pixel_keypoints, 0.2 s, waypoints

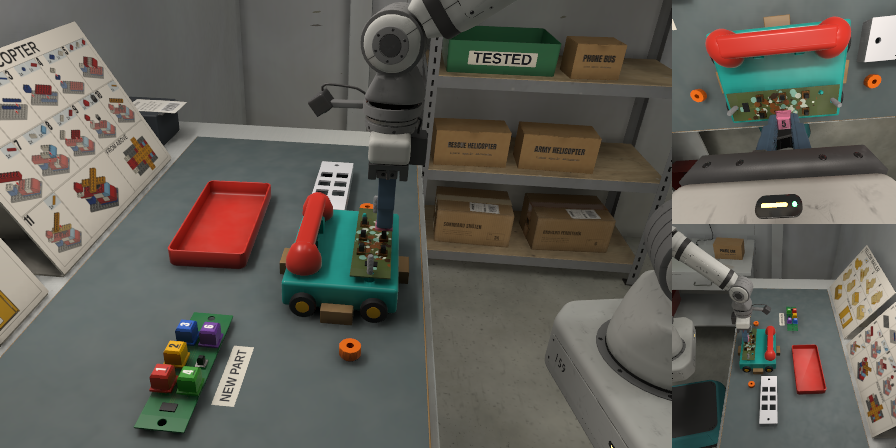R 65 -14 747, -1 87 49, 10 -49 87, 18. Camera 464, 2 -87 -49

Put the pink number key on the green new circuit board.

R544331469539474476540458468
